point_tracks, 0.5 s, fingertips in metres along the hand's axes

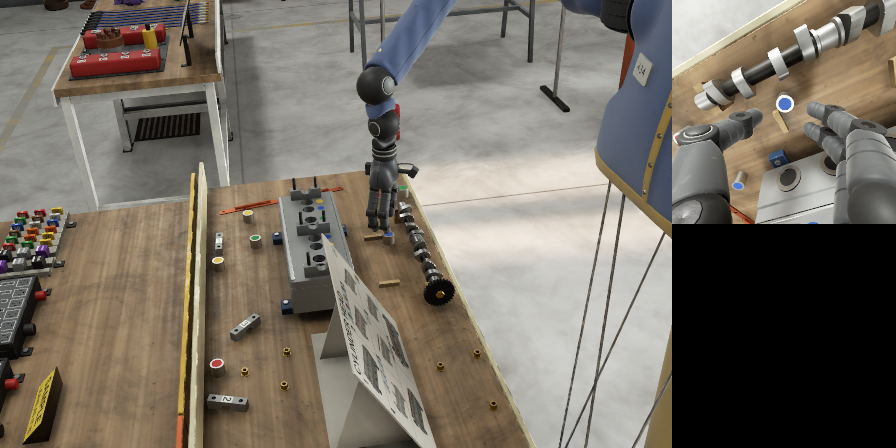R 129 -16 1928, 5 85 52, -36 51 -79, 56, tips 0 -40 176, 15 38 178, -15 38 178. Base. Camera 1081, -5 -85 -52
0: (383.9, 175.9, 1.865)
1: (389.1, 209.6, 1.958)
2: (380.2, 224.3, 1.899)
3 thumb: (0.000, -0.040, 0.176)
4 index: (0.015, 0.038, 0.178)
5 middle: (-0.015, 0.038, 0.178)
base: (0.000, 0.000, 0.000)

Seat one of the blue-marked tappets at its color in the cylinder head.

0: (383.7, 188.2, 1.884)
1: (388.1, 222.5, 1.971)
2: (381.0, 234.4, 1.923)
3 thumb: (0.000, -0.031, 0.177)
4 index: (0.015, 0.030, 0.178)
5 middle: (-0.015, 0.030, 0.178)
